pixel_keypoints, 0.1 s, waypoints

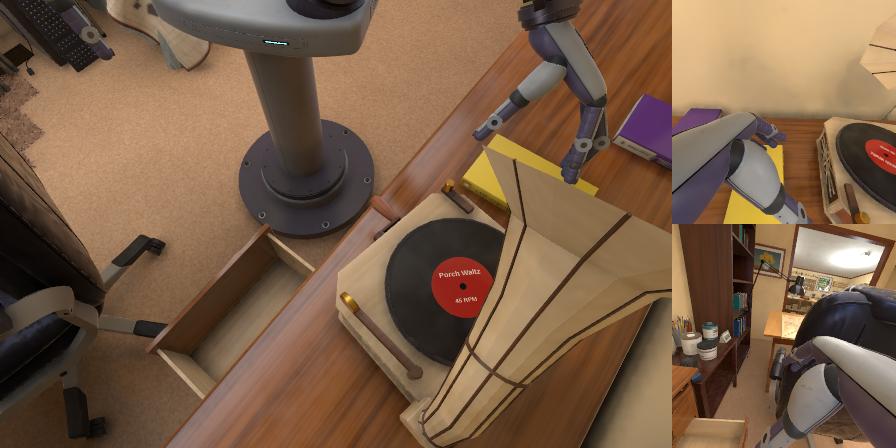R -342 -190 449, 16 80 58, -83 43 -36, 106, tips 16 -12 136, 28 115 137, 5 116 138, -18 116 134. L 251 -96 499, -32 77 55, -90 -43 9, 106, tips 16 11 136, 28 -114 138, 6 -114 138, -18 -115 134. Camera 1320, -5 -42 -91

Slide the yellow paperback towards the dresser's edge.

R143106500267238500151282500 L803300526685372546758455538t500499500i500500501m500500500r500500500
